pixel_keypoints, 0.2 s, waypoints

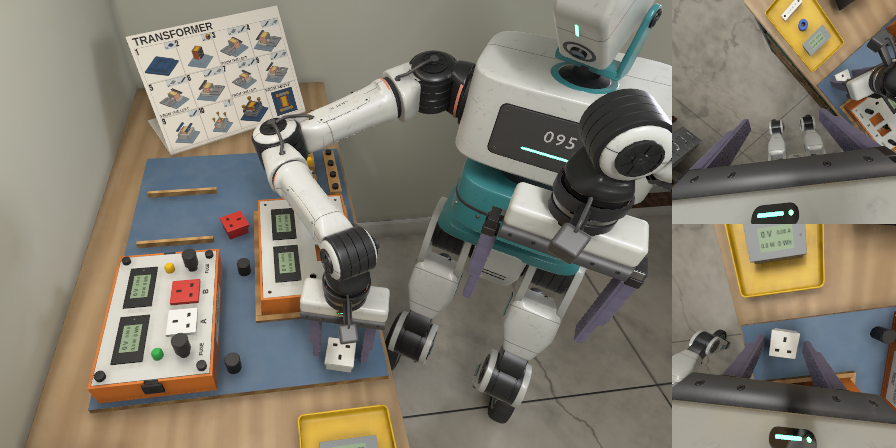R 9 218 794, -3 69 72, -99 -12 7, 71. L 237 104 576, -4 70 72, -89 -35 29, 128. Base. Camera 771, 4 -70 -72

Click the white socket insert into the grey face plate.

R507629500520690502488683498 L724528499 B500500500
